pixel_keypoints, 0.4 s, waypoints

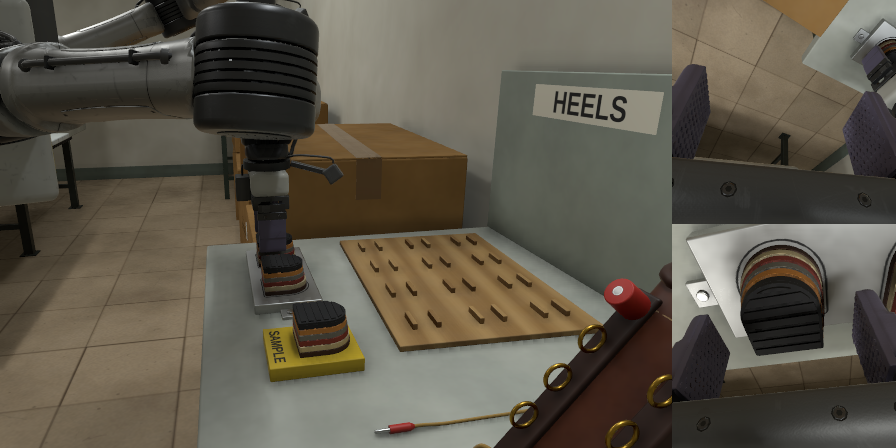R -103 14 805, 0 96 30, 21 29 -93, 87. L -143 -289 957, 0 96 30, 51 26 -82, 94. Base. Camera 1091, 0 -96 -30

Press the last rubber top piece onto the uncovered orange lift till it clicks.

R430398500430497504437530496 L420161500 B500500500
